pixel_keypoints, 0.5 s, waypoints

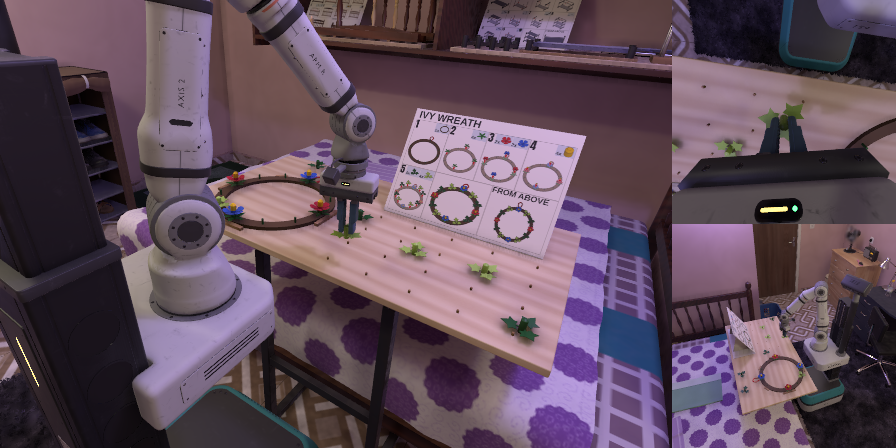R 24 5 830, -3 88 47, -94 -19 29, 12. Base. Camera 506, 4 -88 -47

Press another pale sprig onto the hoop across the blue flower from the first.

R437391622443464617435462611 B500500500
